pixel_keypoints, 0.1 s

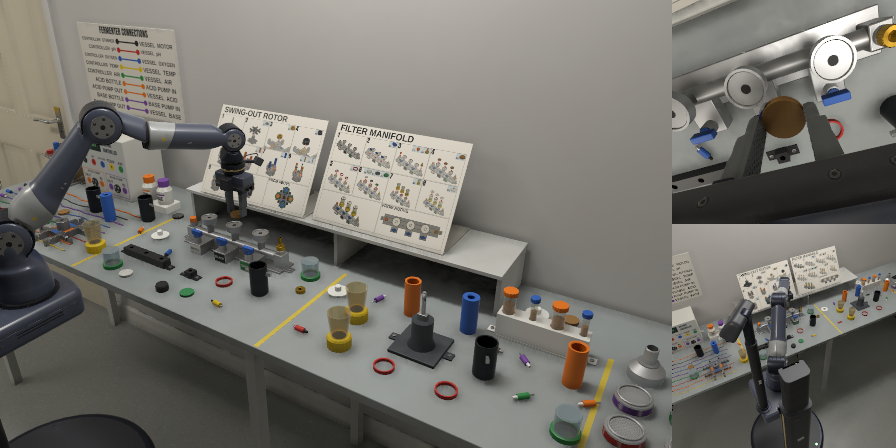R -293 -40 1695, 0 90 43, 82 24 -52, 39. Base. Camera 853, -1 -90 -43

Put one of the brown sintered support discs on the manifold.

R397420505394474504406480507 B500500500
